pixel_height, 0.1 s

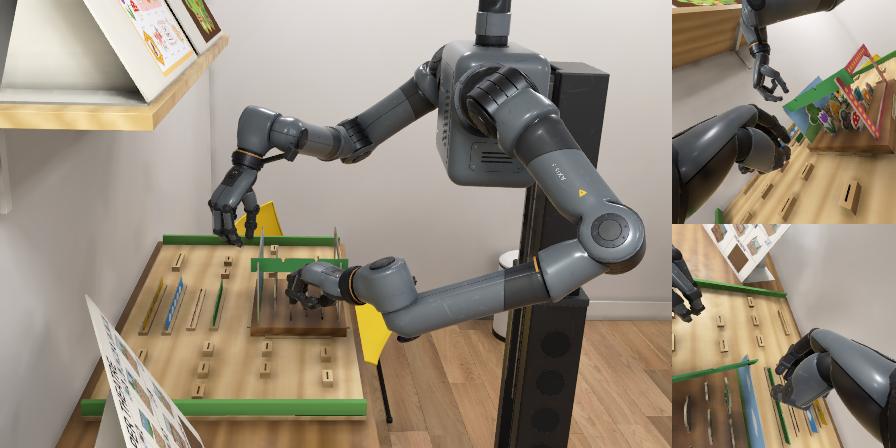R -172 509 1444, 15 98 13, -68 20 -71, 15, tips 17 28 124, 25 59 125, 6 59 125, -12 33 67. L -33 582 1279, -40 85 35, 64 53 -56, 5, tips 19 -52 119, 26 -73 125, 6 -73 125, -12 -33 68. Base. Camera 704, 1 31 95, 100 -3 0

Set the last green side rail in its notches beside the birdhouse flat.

R232244172500517500501t500500500i500501499m500500500r500500500 L307306123500500500499t500500500i500500500m500500500r500500500 B500500500
